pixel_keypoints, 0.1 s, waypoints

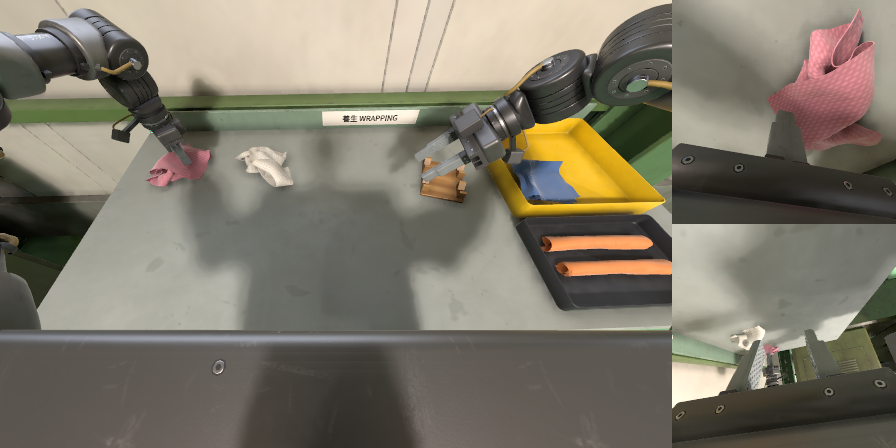R 183 -121 460, -71 40 58, 3 84 -54, 49. L -438 -186 651, 0 53 85, -69 -62 38, 0. Base. Head 0 58. Camera 514, 0 -53 -85

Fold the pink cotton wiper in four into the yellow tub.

R652354501584394501592429501 L323349504348401506352409501 B499500499 E498499
